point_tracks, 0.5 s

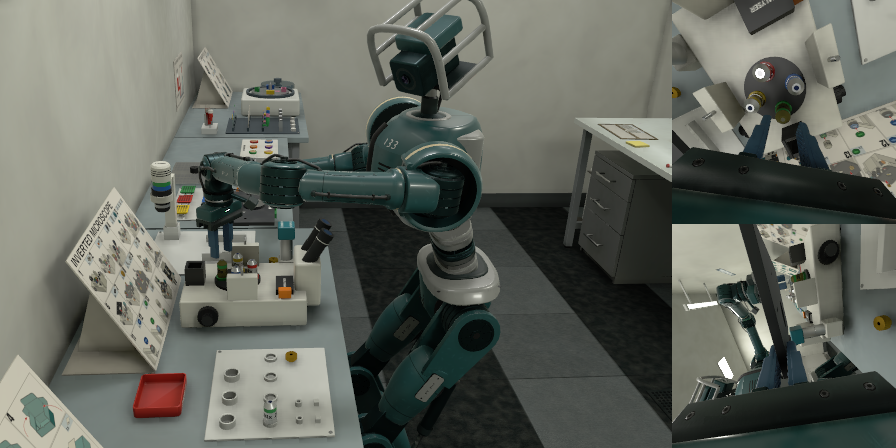R -194 -80 1881, 6 40 -91, -3 92 40, 10. L -274 61 1594, -2 92 40, -53 32 -78, 36. Base. Camera 847, 3 -92 -39
0: (267.8, 179.9, 1.991)
1: (266.2, 189.5, 1.875)
2: (266.3, 199.4, 1.887)
10: (218.1, 201.8, 1.547)
11: (212.5, 252.6, 1.572)
12: (228.1, 244.3, 1.616)
base: (0.000, 0.000, 0.000)

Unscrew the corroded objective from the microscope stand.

0: (267.8, 180.4, 1.991)
1: (266.4, 190.5, 1.876)
2: (266.3, 197.2, 1.883)
10: (218.8, 217.9, 1.565)
11: (213.3, 268.0, 1.590)
12: (228.7, 259.4, 1.634)
